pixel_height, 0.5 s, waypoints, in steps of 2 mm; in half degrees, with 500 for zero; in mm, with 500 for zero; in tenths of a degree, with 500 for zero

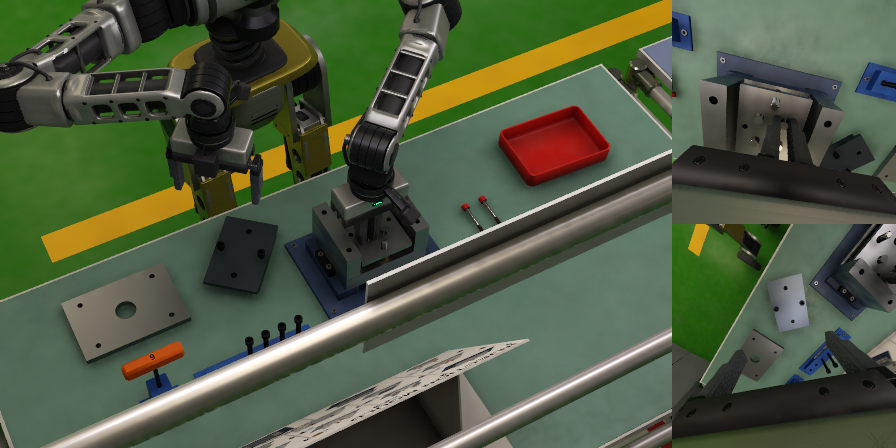R -156 1233 1000, 0 100 0, 98 0 -22, 110. L 75 1343 998, 0 100 0, -89 0 -47, 11. Base. Camera 2374, 2 80 60, 100 -2 0

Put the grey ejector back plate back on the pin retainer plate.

R218193566 L365228521500500500511
